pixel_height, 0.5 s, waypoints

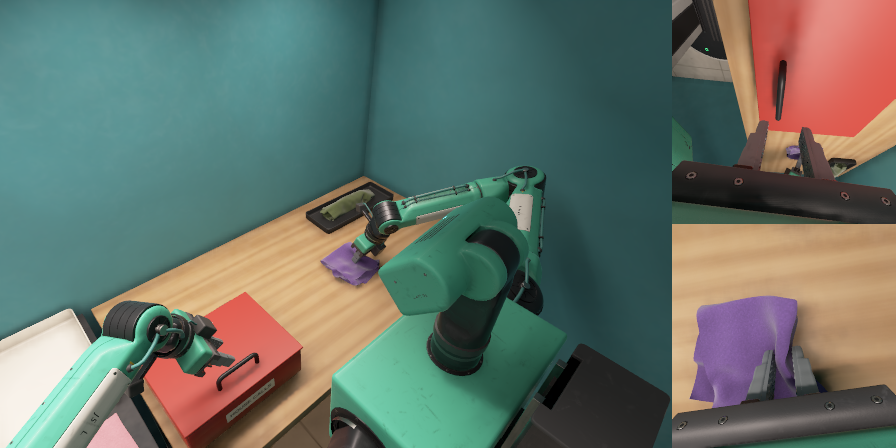R 99 824 910, -30 92 24, 70 4 71, 19. L -196 656 446, 37 85 38, -65 -5 76, 36. Base. Camera 841, 2 61 79, 100 -3 0

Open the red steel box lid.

R356257017500500500491 L220351185 B500500500
